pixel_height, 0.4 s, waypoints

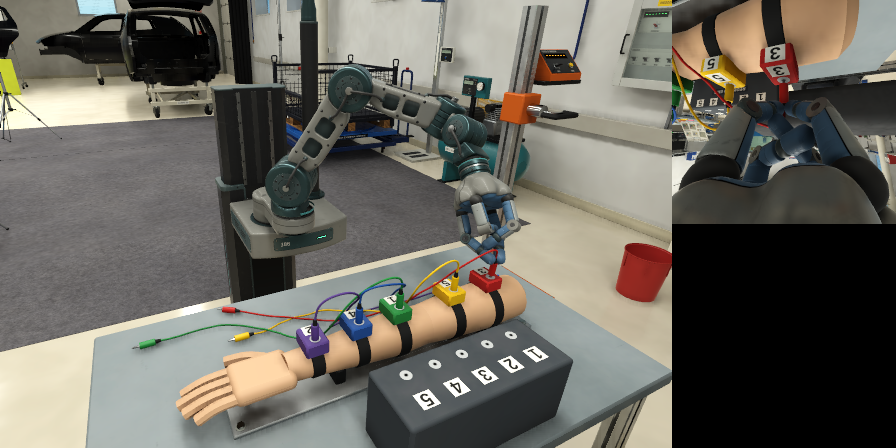R 305 371 681, 13 70 -70, 79 -50 -36, 0, tips 0 -13 159, 14 0 160, 0 -13 131, 24 0 98. Base. Camera 552, 0 42 91, 100 -1 0

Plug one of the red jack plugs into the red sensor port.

R494261162500500501500t500514492i489500495m500495496r500500501 B500500500
